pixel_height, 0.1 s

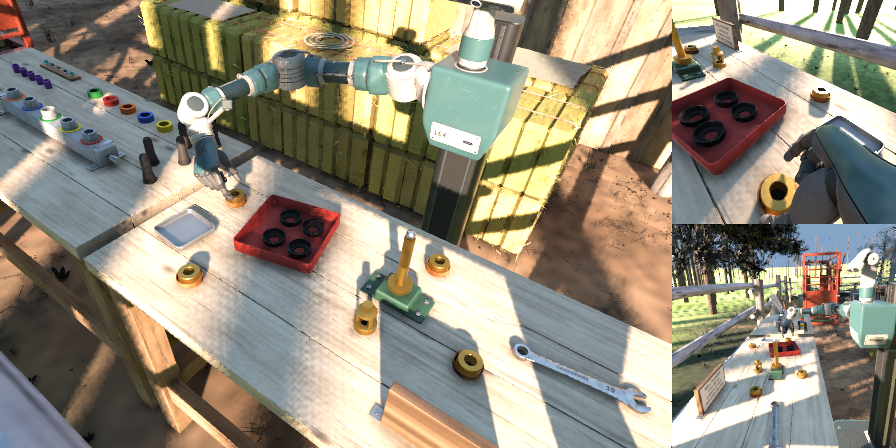R -235 680 929, 53 84 -5, -8 0 -100, 45, tips 15 6 124, 14 88 125, 7 43 74, -10 40 66, -22 39 59. Base. Camera 731, 3 65 76, 100 -5 0

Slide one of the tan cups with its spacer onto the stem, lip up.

R233193027500500500501t500500500i500500500m500500500r500501499l500500500 B500500500
